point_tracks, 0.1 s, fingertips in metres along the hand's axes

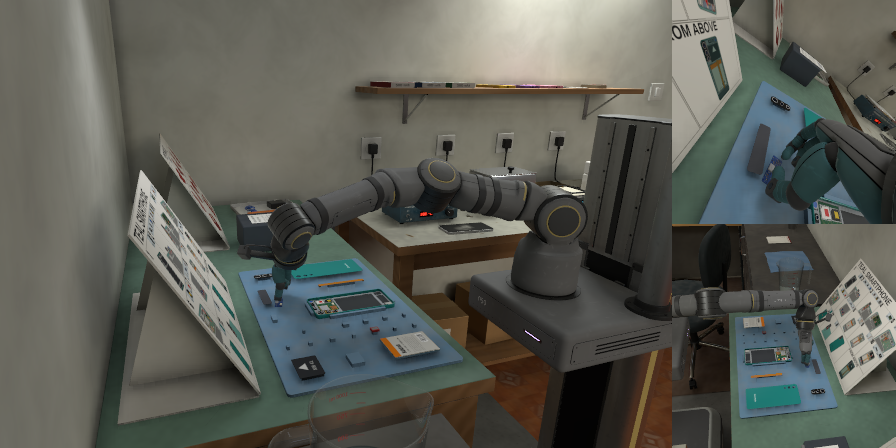R -115 148 977, -15 94 30, 2 -30 95, 5, tips 15 27 91, 15 53 92, 6 36 63. Base. Camera 452, 1 -95 -30
0: (285.3, 240.6, 0.941)
1: (277.2, 298.6, 0.965)
2: (278.9, 293.2, 0.989)
3 thumb: (0.015, 0.027, 0.091)
4 index: (0.015, 0.053, 0.092)
5 middle: (0.006, 0.036, 0.063)
base: (0.000, 0.000, 0.000)

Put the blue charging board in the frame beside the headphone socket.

0: (283.8, 245.7, 0.943)
1: (275.8, 303.5, 0.967)
2: (277.5, 297.9, 0.991)
3 thumb: (0.015, 0.027, 0.090)
4 index: (0.014, 0.053, 0.092)
5 middle: (0.005, 0.037, 0.063)
